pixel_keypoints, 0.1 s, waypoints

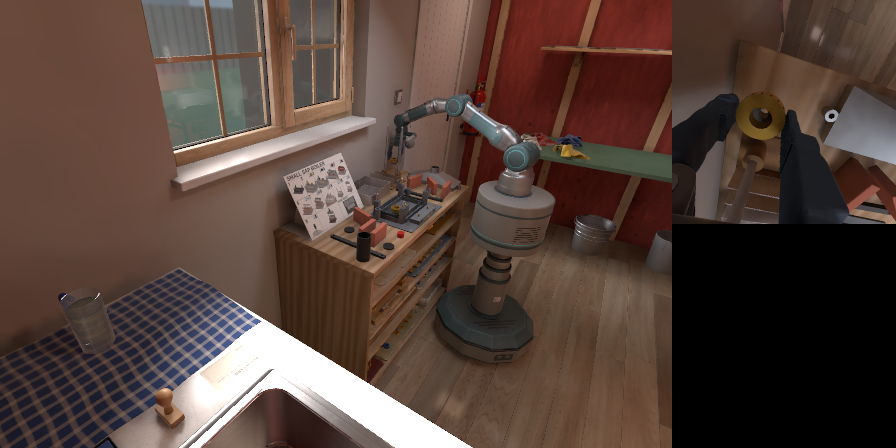R 389 -399 2261, -1 87 49, 80 30 -52, 55. Base. Camera 822, 1 -88 -48

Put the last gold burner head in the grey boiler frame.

R570373485563401483572403487 B501499500
